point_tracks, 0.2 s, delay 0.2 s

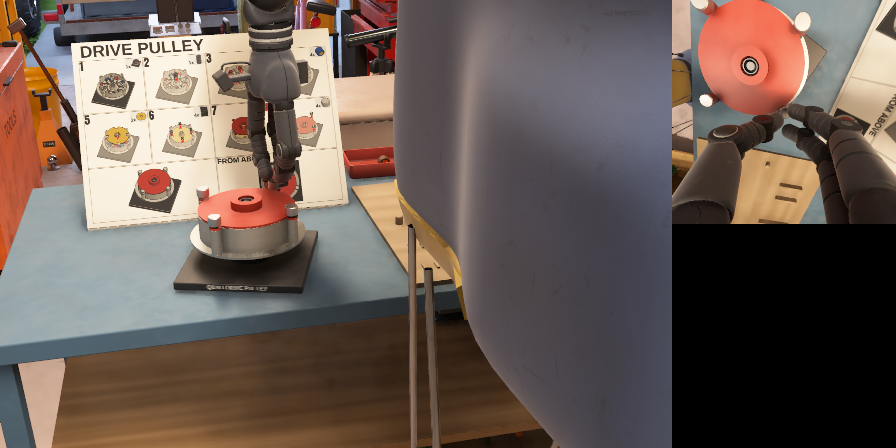R -83 -81 1173, 3 91 42, -40 -37 84, 0, tips 0 -12 177, 15 13 178, -15 8 178. Camera 534, -2 -91 -42
0: (272.9, 86.6, 1.123)
1: (280.2, 169.5, 1.164)
2: (275.5, 165.2, 1.181)
3: (0.000, -0.012, 0.177)
4: (0.015, 0.013, 0.178)
5: (-0.015, 0.008, 0.178)

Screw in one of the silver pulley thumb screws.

0: (273.1, 88.4, 1.120)
1: (277.2, 171.8, 1.161)
2: (278.8, 166.8, 1.179)
3: (0.000, -0.008, 0.175)
4: (0.015, 0.006, 0.177)
5: (-0.015, 0.005, 0.176)
